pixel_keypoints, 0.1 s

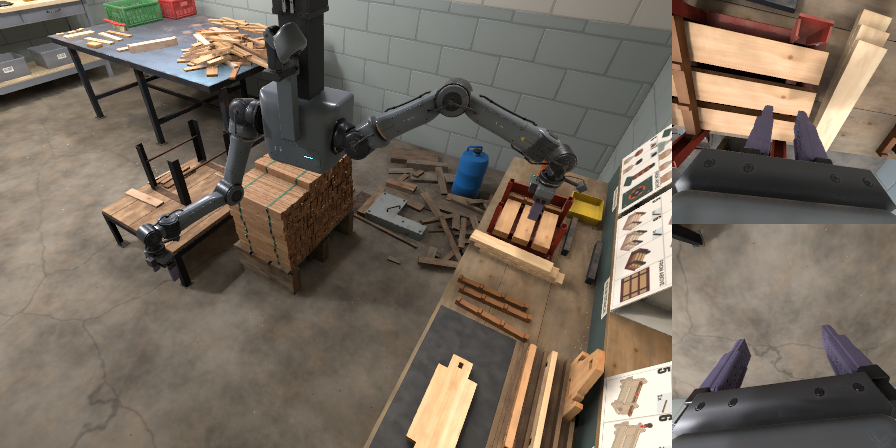R -687 197 1481, -2 75 66, 89 31 -33, 94. L 657 -36 1215, -2 75 66, -54 55 -64, 30. Base. Camera 1746, 2 -75 -66

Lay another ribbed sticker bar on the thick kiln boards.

R321540500320564500341579500 L707451469691501473694490468 B500500500
